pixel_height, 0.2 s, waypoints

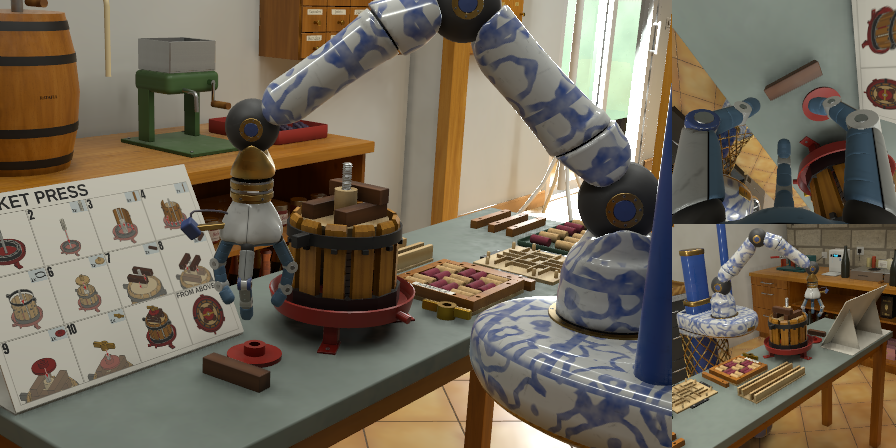R -105 444 1246, 1 100 0, 5 0 100, 63, tips 0 -39 147, 34 20 147, -34 20 147. Base. Camera 572, 1 25 97, 100 -4 0

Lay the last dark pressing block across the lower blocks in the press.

R244312107501531501499t500499500m500500500 B500500500
